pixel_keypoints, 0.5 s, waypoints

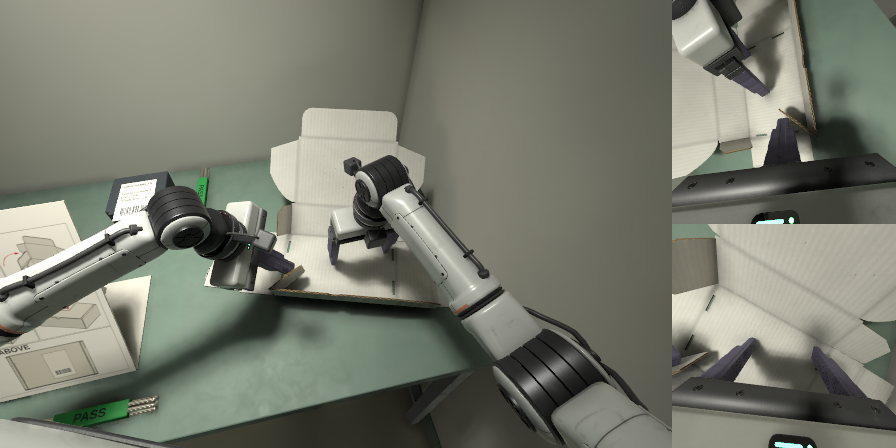R 50 60 690, -6 47 88, 96 -20 17, 105. L -95 83 616, 37 35 86, -9 94 -34, 0. Base. Head 10 50. Camera 582, 0 -65 -76

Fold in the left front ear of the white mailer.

R530513521494560516551540518 L421550493457582494458566494 B500500500 E500500
